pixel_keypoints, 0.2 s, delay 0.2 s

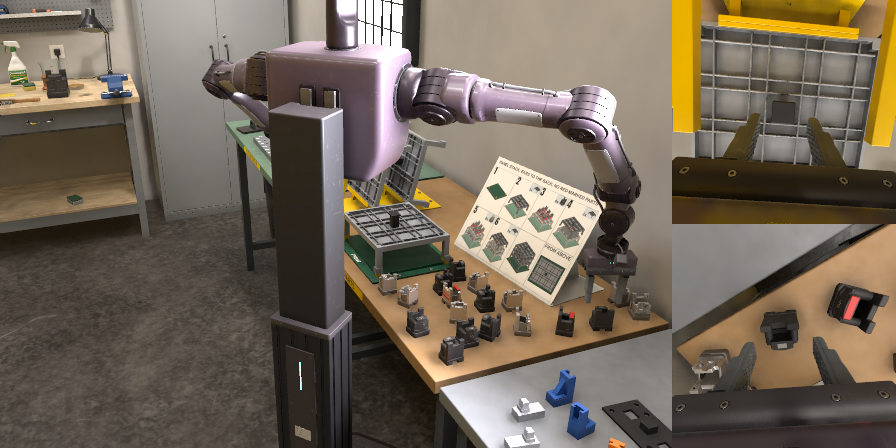R 645 178 1603, 1 91 41, -100 -2 7, 61. L 37 -216 2251, 83 31 47, -34 -38 86, 50. Base. Camera 906, -2 -91 -41

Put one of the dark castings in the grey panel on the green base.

R773545498782612499748610498 L480385500506399500514408500 B500500500
